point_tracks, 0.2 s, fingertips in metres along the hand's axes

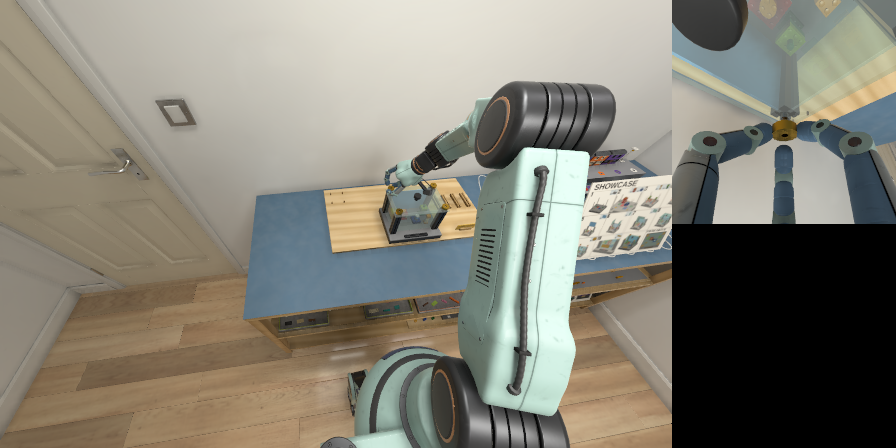R 204 -144 841, -36 24 90, -90 16 -41, 19, tips 0 -20 146, 19 10 147, -10 6 144. Base. Head -7 53. Camera 764, 0 -60 -80
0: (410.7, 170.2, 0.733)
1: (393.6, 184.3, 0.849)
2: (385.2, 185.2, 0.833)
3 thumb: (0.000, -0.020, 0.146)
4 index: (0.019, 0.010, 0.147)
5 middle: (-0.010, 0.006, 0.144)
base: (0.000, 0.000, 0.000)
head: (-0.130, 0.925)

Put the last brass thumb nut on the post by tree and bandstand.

0: (410.5, 171.1, 0.736)
1: (391.8, 185.1, 0.848)
2: (386.6, 185.7, 0.839)
3 thumb: (0.000, -0.016, 0.144)
4 index: (0.013, 0.004, 0.144)
